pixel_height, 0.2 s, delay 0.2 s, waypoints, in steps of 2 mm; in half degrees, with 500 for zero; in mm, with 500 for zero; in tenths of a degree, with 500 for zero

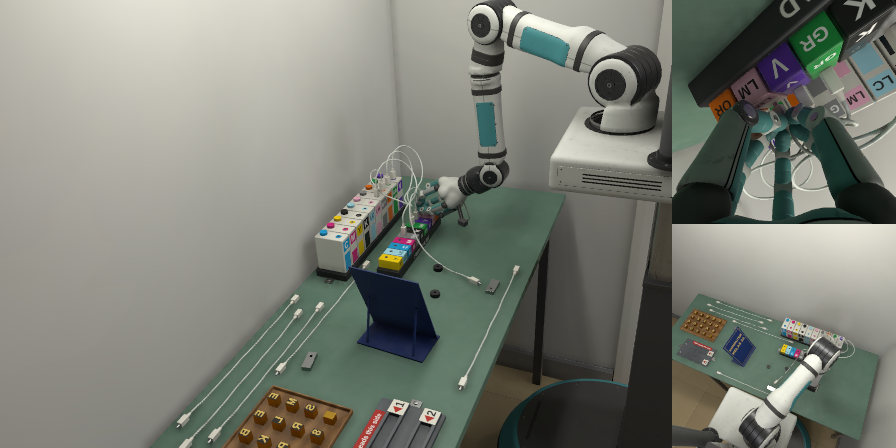R 169 890 1705, -75 53 39, -47 -85 24, 6, tips 0 -8 140, 13 -2 148, 10 9 143, -9 9 143, -11 -3 148. Base. Camera 1775, -5 48 88, 99 10 0

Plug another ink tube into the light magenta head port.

R422206440500500498494t500502499i475506484m490490492r510489491l524506483 B500500499
